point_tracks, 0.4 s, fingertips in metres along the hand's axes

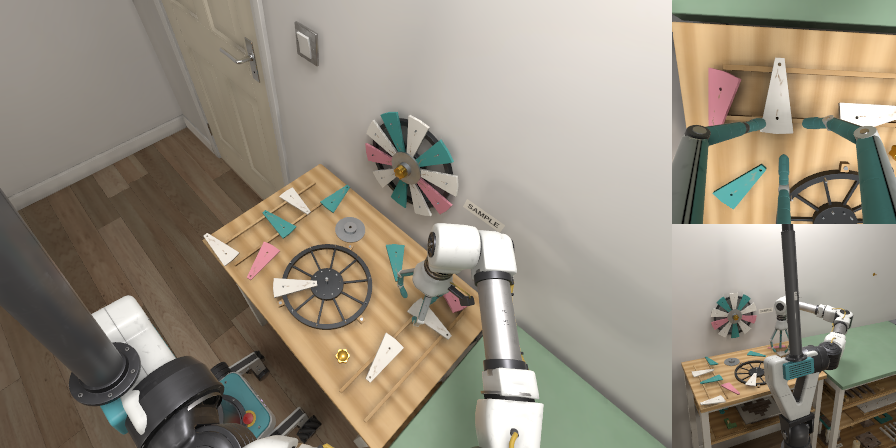R 203 203 852, -2 56 83, -96 21 -16, 59, tips 0 -35 200, 31 18 199, -31 18 199. Camera 867, 1 -56 -83
0: (427.4, 283.9, 0.752)
1: (430.2, 299.7, 0.858)
2: (401.3, 307.5, 0.845)
3 thumb: (0.000, -0.035, 0.200)
4 index: (0.031, 0.018, 0.199)
5 middle: (-0.031, 0.018, 0.199)

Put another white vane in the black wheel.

0: (434.6, 287.3, 0.758)
1: (437.3, 303.1, 0.863)
2: (408.0, 309.5, 0.853)
3 thumb: (0.000, -0.036, 0.199)
4 index: (0.032, 0.018, 0.199)
